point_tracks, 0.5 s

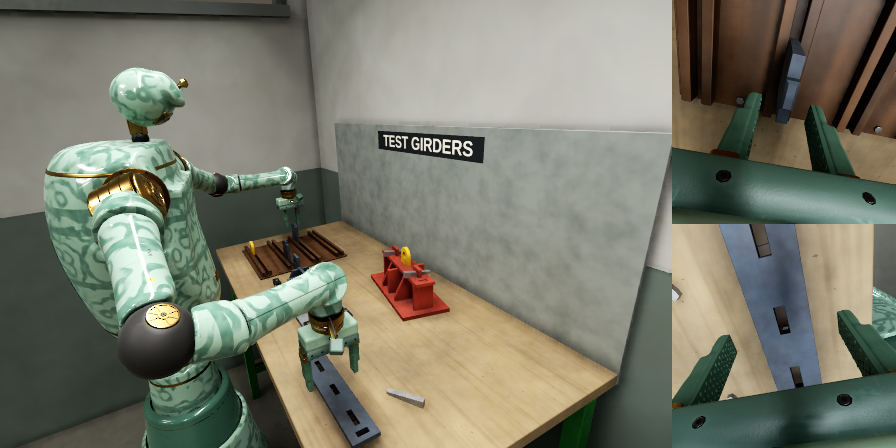R -7 308 719, 8 94 33, -90 21 -39, 90. L -194 -4 1567, 8 94 33, -89 22 -39, 40. Base. Camera 1440, -8 -94 -32
0: (326.5, 323.8, 0.680)
1: (354.9, 363.4, 0.741)
2: (306.6, 383.8, 0.698)
10: (288.2, 196.1, 1.527)
11: (285.2, 223.6, 1.555)
12: (297.9, 220.7, 1.578)
base: (0.000, 0.000, 0.000)

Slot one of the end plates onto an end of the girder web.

0: (326.5, 323.9, 0.680)
1: (354.9, 363.5, 0.741)
2: (306.6, 383.9, 0.698)
10: (288.8, 200.8, 1.534)
11: (286.0, 228.1, 1.562)
12: (298.5, 225.1, 1.586)
